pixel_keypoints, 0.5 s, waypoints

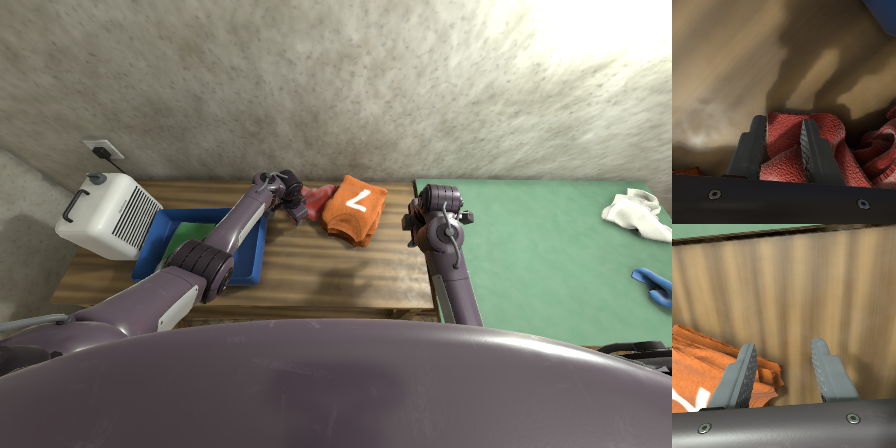R 211 32 704, 0 37 93, 0 93 -37, 44. L -145 -18 898, -4 45 89, -65 -69 32, 28. Base. Head 0 60. Camera 779, 0 -50 -87

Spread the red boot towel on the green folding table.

R587490500 L457467509458487506464498510 B500500500 E500500
